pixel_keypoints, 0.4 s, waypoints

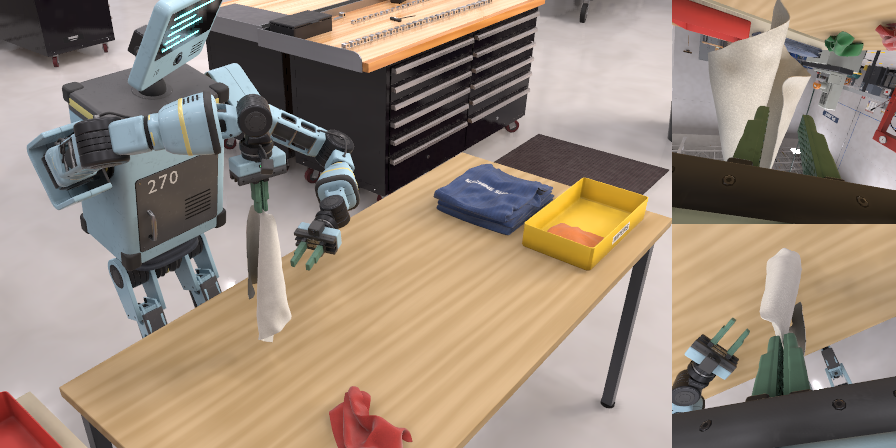R -162 -39 1491, 1 86 51, -84 29 -46, 3. L -84 95 1699, -39 61 -69, 92 19 -35, 30. Base. Camera 1138, -2 -86 -51

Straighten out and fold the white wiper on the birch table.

R421396500430468501419474499 L474551473460595466442588466 B500500500
